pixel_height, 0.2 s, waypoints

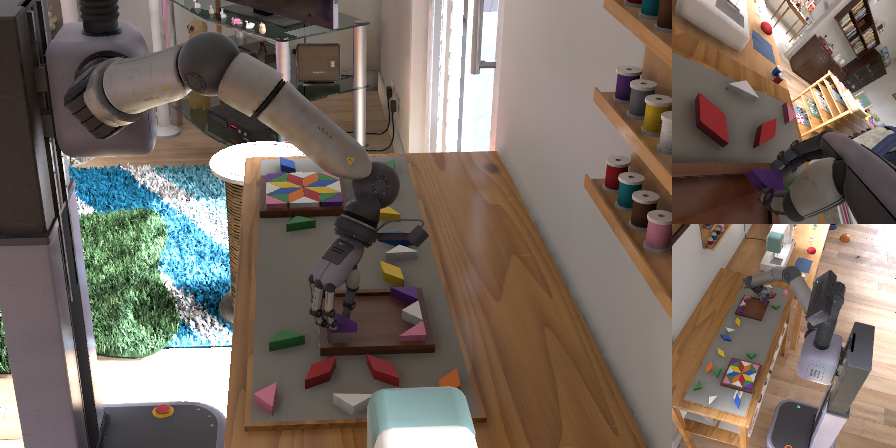R -3 782 1286, 0 100 0, -68 0 -73, 20, tips 13 22 105, 20 54 105, 5 54 105, -8 35 51. Base. Camera 839, 0 44 90, 100 1 0

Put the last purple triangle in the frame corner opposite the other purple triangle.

R337320052500500500485t500506498i499497499m500497499r500500500 B500500500
